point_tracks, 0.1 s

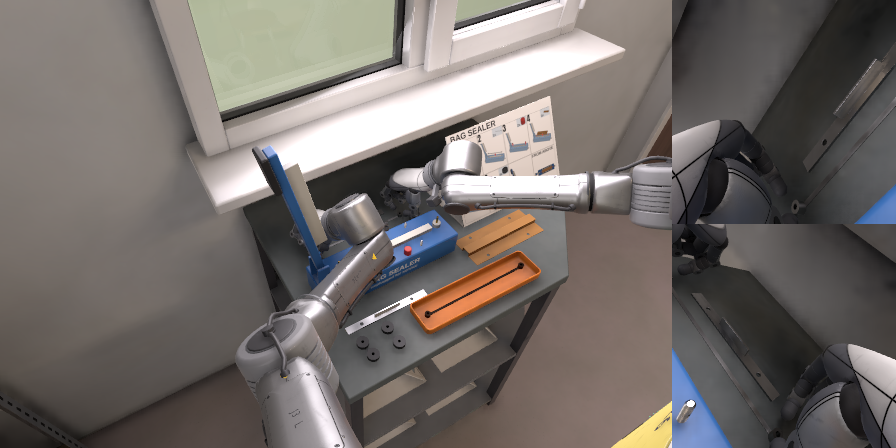R 156 -31 1068, 0 65 76, -79 -47 40, 9, tips 17 33 122, 18 69 124, 7 47 80, -11 43 71. L -63 61 996, -31 72 61, 47 68 -56, 8, tips 17 -33 122, 18 -69 124, 7 -47 79, -11 -43 71. Base. Camera 1506, -5 -68 -73
0: (404.8, 174.4, 0.977)
1: (403.9, 213.0, 1.062)
2: (393.8, 207.5, 1.074)
3: (0.017, 0.033, 0.122)
4: (0.018, 0.069, 0.124)
5: (0.007, 0.047, 0.080)
6: (-0.011, 0.043, 0.071)
10: (322.8, 210.6, 0.923)
11: (309.9, 254.1, 0.988)
12: (304.5, 245.2, 1.004)
13: (0.017, -0.033, 0.122)
14: (0.018, -0.069, 0.124)
15: (0.007, -0.047, 0.079)
16: (-0.011, -0.043, 0.071)
base: (0.000, 0.000, 0.000)

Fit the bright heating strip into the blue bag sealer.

0: (404.6, 178.1, 0.984)
1: (403.7, 216.1, 1.070)
2: (393.6, 210.5, 1.082)
3: (0.016, 0.032, 0.122)
4: (0.018, 0.068, 0.124)
10: (323.0, 214.4, 0.930)
11: (310.2, 257.3, 0.996)
12: (304.9, 248.4, 1.012)
16: (-0.011, -0.043, 0.072)
